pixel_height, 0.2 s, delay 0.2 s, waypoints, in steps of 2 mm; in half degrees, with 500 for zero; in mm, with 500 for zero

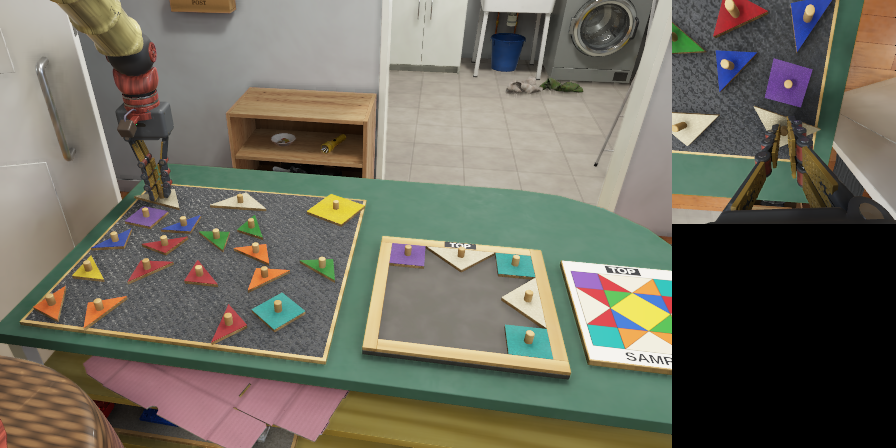R -369 542 969, 0 100 0, -100 0 4, 11. Camera 1430, -1 55 84, 100 1 0

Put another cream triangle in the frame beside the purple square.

R157178454501501499498
